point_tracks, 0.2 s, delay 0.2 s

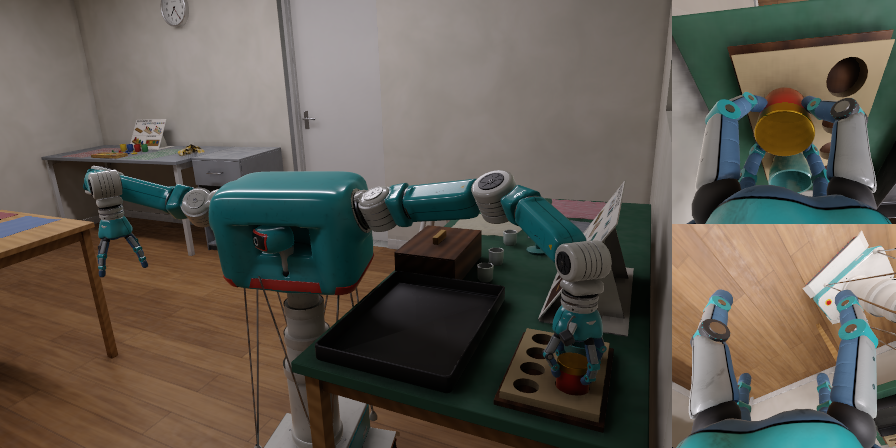R -571 102 1366, 8 95 30, 94 3 -34, 126, tips 0 -73 123, 72 0 123, 0 72 123, -72 0 123. L 442 269 950, 6 96 28, -98 11 -14, 49, tips 0 34 123, 33 0 123, 0 -29 123, -30 0 122. Base. Camera 635, -8 -95 -29
0: (112.1, 218.5, 1.330)
1: (99.9, 259.9, 1.390)
2: (143.6, 262.8, 1.341)
3: (0.000, -0.073, 0.123)
4: (0.072, 0.000, 0.123)
5: (0.000, 0.072, 0.123)
6: (-0.072, 0.000, 0.123)
10: (577.5, 308.8, 0.916)
11: (555.7, 370.2, 0.945)
12: (590.0, 364.7, 0.955)
13: (0.000, 0.034, 0.123)
14: (0.033, 0.000, 0.123)
15: (0.000, -0.029, 0.123)
16: (-0.030, 0.000, 0.122)
base: (0.000, 0.000, 0.000)

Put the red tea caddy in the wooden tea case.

0: (112.0, 218.5, 1.330)
1: (99.9, 259.9, 1.390)
2: (143.6, 262.8, 1.341)
10: (577.5, 309.5, 0.916)
11: (554.8, 371.0, 0.945)
12: (590.9, 365.2, 0.956)
13: (0.000, 0.036, 0.123)
14: (0.035, 0.000, 0.123)
15: (0.000, -0.032, 0.123)
16: (-0.033, 0.000, 0.123)
